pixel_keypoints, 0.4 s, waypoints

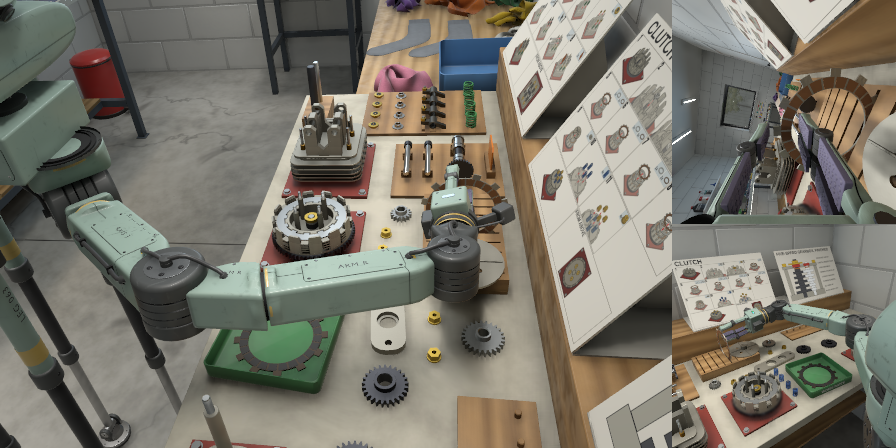R 200 -64 948, 19 -49 85, 31 85 42, 37. Base. Camera 691, -9 -79 -61

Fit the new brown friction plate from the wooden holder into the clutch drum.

R618493503615423506621457499 B500500500
